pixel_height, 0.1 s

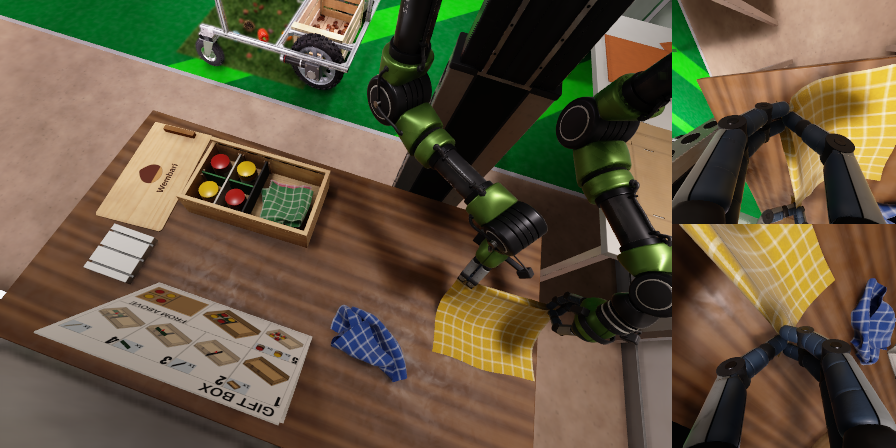R 371 698 184, -12 94 -32, -72 -30 -62, 0, tips 0 -5 145, 12 4 146, -12 5 147. L 568 698 109, 11 95 29, -51 31 -80, 0, tips 0 7 145, 12 -3 145, -12 -5 146. Base. Camera 813, 6 91 41, 100 -7 0

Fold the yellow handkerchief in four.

R468278115500499500500t500522488i500486493m500484492 L555311115500500500500t500479489i500514494m500516492 B500500500
